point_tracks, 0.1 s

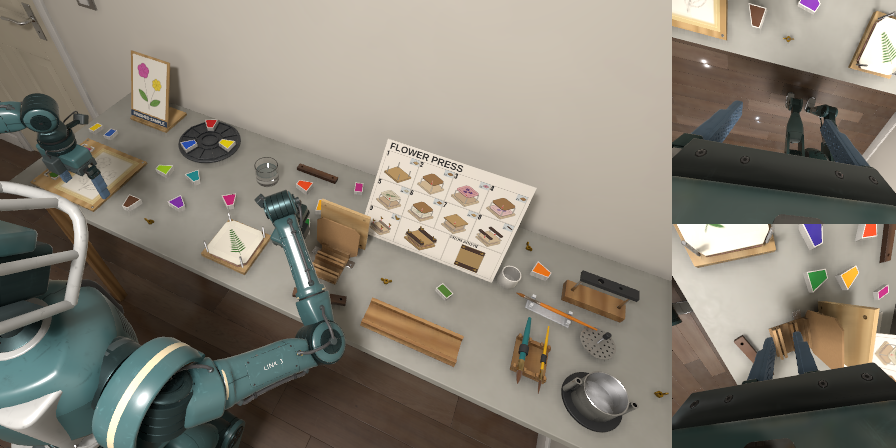R -102 38 1103, 9 37 93, 42 -86 30, 26. L -605 -95 1008, -4 62 78, 91 35 -23, 110. Base. Camera 1046, 4 -62 -78
0: (287.5, 220.5, 0.992)
1: (292.4, 245.0, 1.096)
2: (300.2, 229.8, 1.110)
10: (60.5, 145.6, 0.914)
11: (105.0, 192.8, 0.993)
12: (63.6, 174.9, 1.023)
base: (0.000, 0.000, 0.000)

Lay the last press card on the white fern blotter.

0: (309.8, 204.9, 1.006)
1: (310.0, 235.3, 1.102)
2: (317.8, 221.3, 1.121)
